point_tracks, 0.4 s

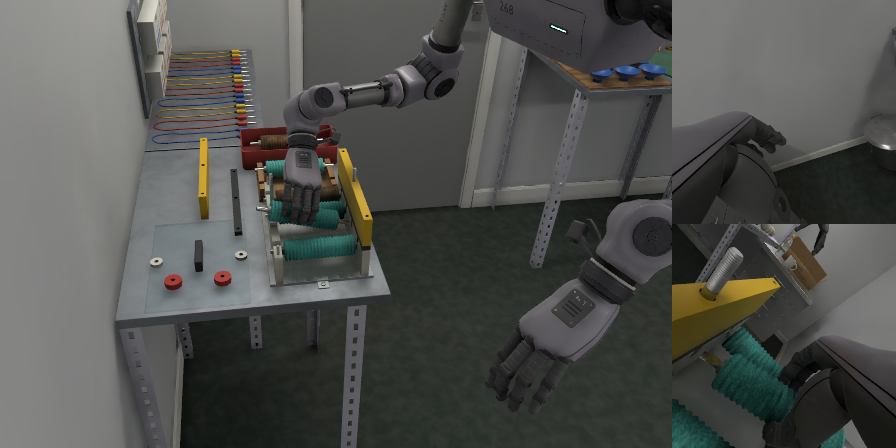R -70 -22 1313, -19 89 43, 22 46 -86, 39, tips 15 20 124, 23 73 125, 5 74 125, -13 73 122, -33 71 109. L 254 188 784, -2 81 58, 88 -25 39, 96, tips 15 12 123, 26 -105 124, 5 -106 125, -16 -106 122, -40 -102 103. Base. Camera 836, 2 -81 -58
0: (312.3, 161.4, 1.262)
1: (300.4, 207.0, 1.339)
2: (305.2, 219.2, 1.288)
3: (0.015, 0.020, 0.124)
4: (0.023, 0.073, 0.125)
5: (0.005, 0.074, 0.125)
6: (-0.013, 0.073, 0.122)
7: (-0.033, 0.071, 0.109)
10: (553.9, 299.6, 0.714)
11: (565.2, 353.4, 0.806)
12: (497.1, 384.7, 0.761)
13: (0.015, 0.012, 0.123)
14: (0.026, -0.105, 0.124)
15: (0.005, -0.106, 0.125)
16: (-0.016, -0.106, 0.122)
17: (-0.040, -0.102, 0.103)
base: (0.000, 0.000, 0.000)

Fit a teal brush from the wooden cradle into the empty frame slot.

0: (316.7, 161.8, 1.265)
1: (305.1, 208.8, 1.335)
2: (308.9, 217.9, 1.297)
3: (0.017, 0.045, 0.117)
4: (0.022, 0.060, 0.122)
5: (0.005, 0.067, 0.123)
6: (-0.013, 0.070, 0.121)
7: (-0.033, 0.070, 0.109)
10: (553.8, 299.6, 0.714)
11: (565.1, 353.4, 0.806)
12: (497.0, 384.7, 0.761)
